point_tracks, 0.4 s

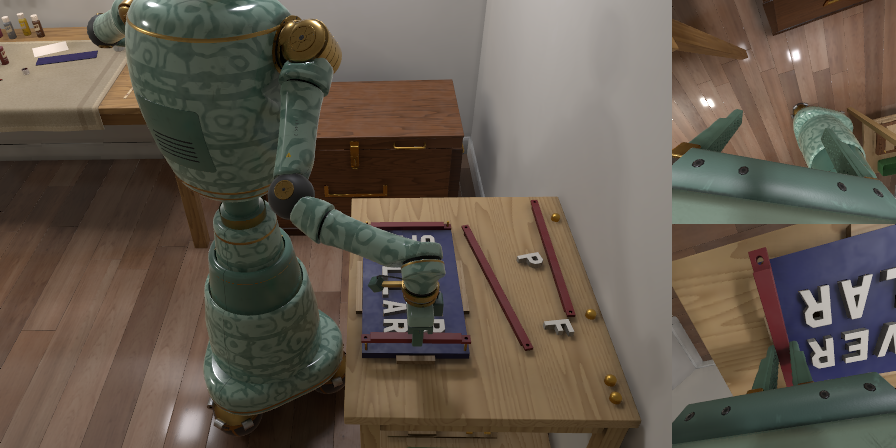R 164 227 1242, 4 75 66, 4 -66 75, 17. L -395 -411 2005, 5 76 65, 84 32 -43, 110. Base. Camera 1055, -5 -76 -65
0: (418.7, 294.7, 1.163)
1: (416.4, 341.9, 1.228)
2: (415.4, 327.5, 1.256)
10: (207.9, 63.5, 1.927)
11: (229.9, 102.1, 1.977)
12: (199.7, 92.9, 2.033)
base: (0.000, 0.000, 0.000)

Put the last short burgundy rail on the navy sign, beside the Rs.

0: (418.7, 295.5, 1.164)
1: (416.2, 339.4, 1.236)
2: (415.6, 331.5, 1.251)
10: (207.9, 63.6, 1.927)
11: (229.9, 102.1, 1.977)
12: (199.7, 92.9, 2.033)
